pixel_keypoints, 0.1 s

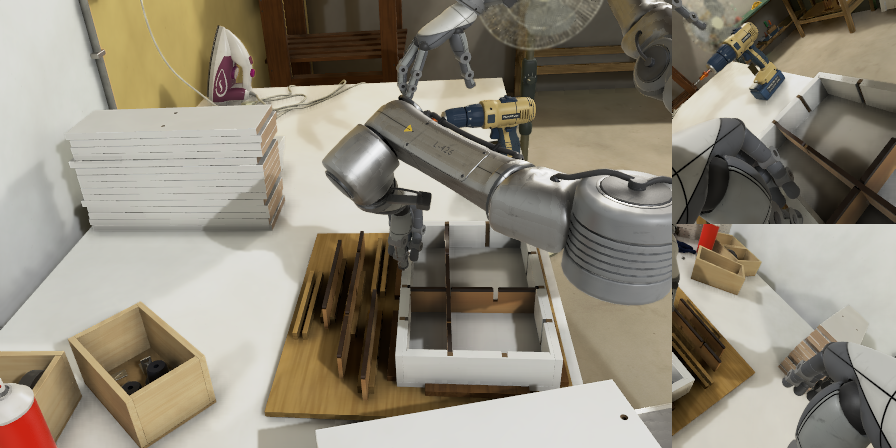R 193 -254 1203, 9 86 50, -99 15 -8, 104, tips 9 -10 133, 25 112 135, 7 113 135, -11 113 131. L 109 50 1011, 10 86 49, -42 48 -77, 9, tips 16 -38 134, 25 -63 135, 6 -64 135, -11 -64 131. Base. Camera 676, -9 -86 -51

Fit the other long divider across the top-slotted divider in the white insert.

R601197500 L554447500557556498557538505t500500500m500500500r500501500 B500500500
